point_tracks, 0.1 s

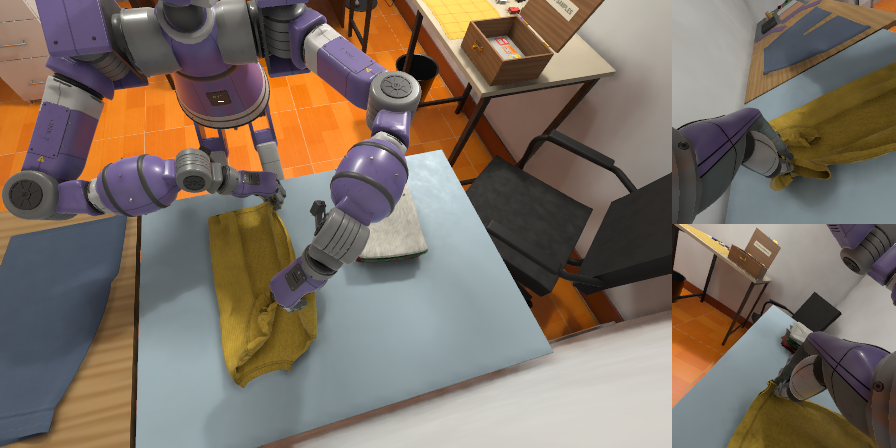R -162 -65 819, 17 43 88, 96 -26 -6, 0, tips 15 37 125, 21 51 126, 4 51 126, -12 47 122. L -79 138 648, 6 43 90, 87 -46 16, 0, tips 15 -39 125, 21 -52 126, 4 -50 125, -13 -46 122. Base. Camera 758, 4 -48 -88
0: (254.6, 171.4, 0.713)
1: (269.4, 199.0, 0.820)
2: (276.7, 197.0, 0.818)
3: (0.015, 0.037, 0.125)
4: (0.021, 0.051, 0.126)
5: (0.004, 0.051, 0.126)
6: (-0.012, 0.047, 0.122)
10: (284.7, 273.7, 0.539)
11: (300.8, 287.6, 0.649)
12: (292.2, 292.5, 0.646)
13: (0.015, -0.039, 0.125)
14: (0.021, -0.052, 0.126)
15: (0.004, -0.050, 0.125)
16: (-0.013, -0.046, 0.122)
base: (0.000, 0.000, 0.000)

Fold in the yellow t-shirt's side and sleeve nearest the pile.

0: (249.5, 171.7, 0.709)
1: (266.7, 198.8, 0.816)
2: (273.9, 196.6, 0.814)
3: (0.016, 0.052, 0.121)
4: (0.020, 0.041, 0.122)
5: (0.005, 0.045, 0.124)
10: (270.6, 276.5, 0.533)
11: (290.9, 289.7, 0.643)
12: (282.0, 294.3, 0.641)
13: (0.016, -0.053, 0.121)
14: (0.020, -0.043, 0.123)
15: (0.004, -0.047, 0.124)
